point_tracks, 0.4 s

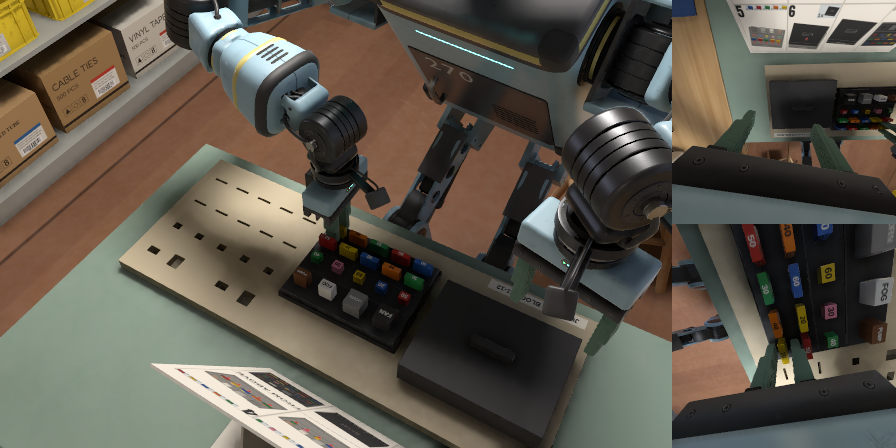R 3 6 999, 3 64 77, -52 67 -53, 20. L 224 92 632, 3 64 77, -70 -54 48, 77. Camera 819, -3 -64 -76
0: (334.3, 174.0, 0.907)
1: (343.3, 218.3, 1.010)
2: (330.3, 234.9, 0.989)
10: (589.6, 240.3, 0.540)
11: (516.1, 286.0, 0.655)
12: (599.3, 344.1, 0.609)

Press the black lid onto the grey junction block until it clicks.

0: (329.6, 156.5, 0.884)
1: (339.0, 204.2, 0.986)
2: (325.5, 220.7, 0.965)
10: (549.3, 246.6, 0.610)
11: (514.5, 292.5, 0.719)
12: (536.1, 331.9, 0.685)
